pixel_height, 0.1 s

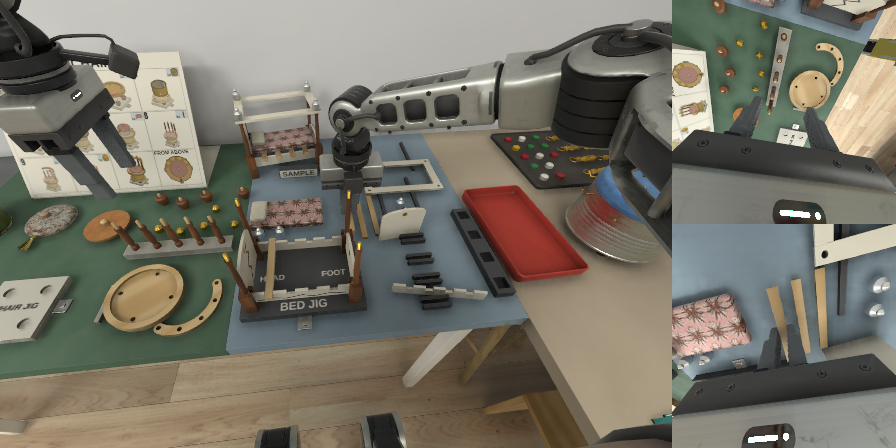R 26 406 403, 0 100 0, 99 0 10, 11. L -310 236 300, 0 100 0, 10 0 -99, 59. Base. Head -6 49. Camera 443, 0 75 66, 100 0 0

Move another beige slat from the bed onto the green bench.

R347213018500500500489 L113173207 B500500500
